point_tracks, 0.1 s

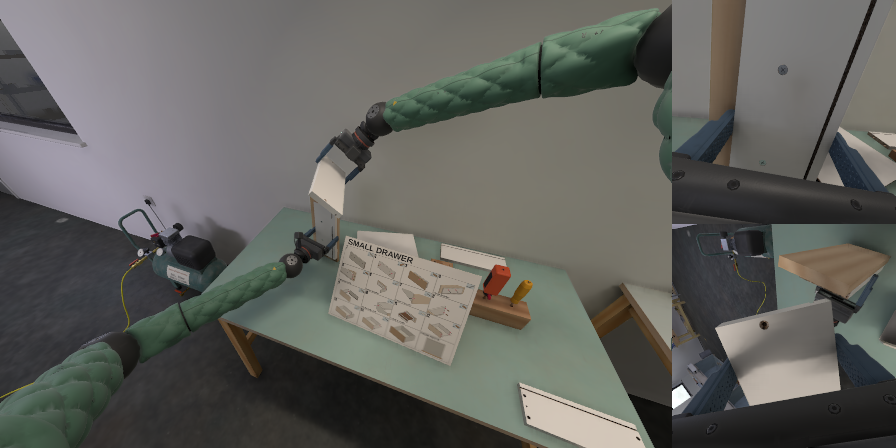R -12 -172 758, -66 57 48, 74 57 35, 100. L -44 43 981, 57 -51 64, 82 36 -44, 100. Base. Camera 803, 0 -78 -63
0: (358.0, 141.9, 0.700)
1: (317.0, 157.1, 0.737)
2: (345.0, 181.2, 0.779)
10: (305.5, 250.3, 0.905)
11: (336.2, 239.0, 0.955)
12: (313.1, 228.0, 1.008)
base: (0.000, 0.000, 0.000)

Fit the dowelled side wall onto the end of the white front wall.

0: (348.9, 143.9, 0.704)
1: (313.0, 164.0, 0.756)
2: (340.7, 183.7, 0.778)
10: (305.2, 250.3, 0.904)
11: (334.9, 238.4, 0.956)
12: (313.8, 228.4, 1.005)
